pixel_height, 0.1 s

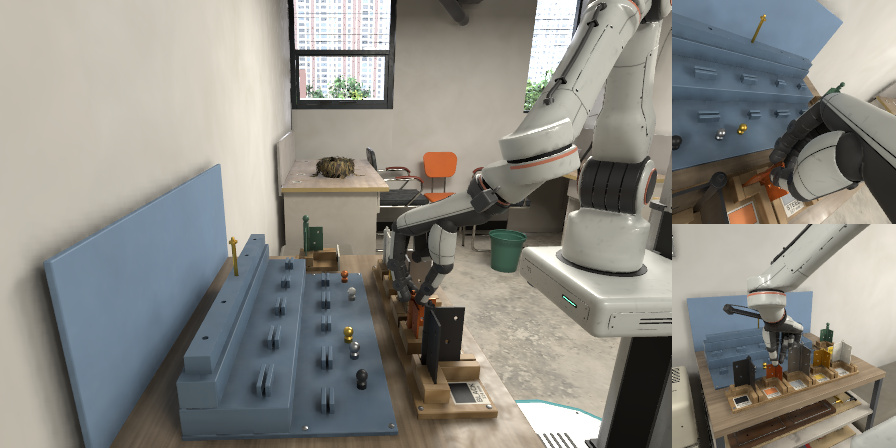R 135 304 614, -8 100 3, -73 -8 68, 2, tips 21 55 177, 33 79 178, 8 79 178, -15 61 80, -31 60 72. Base. Camera 359, 0 29 96, 100 0 0

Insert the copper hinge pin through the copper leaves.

R415294049500500500498t502514495i498492497m500495498r501500499l501500500 B500500500
